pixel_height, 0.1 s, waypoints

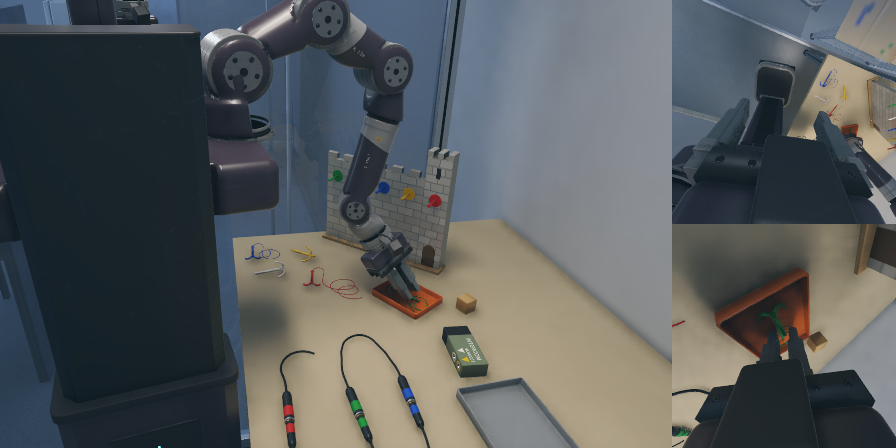R 177 602 918, 56 82 -10, 70 -40 60, 15. L -392 207 1052, 0 100 0, 93 0 37, 94. Camera 630, 1 44 90, 100 -3 0

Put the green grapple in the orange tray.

R406286035500500500504 L138080423500500500500
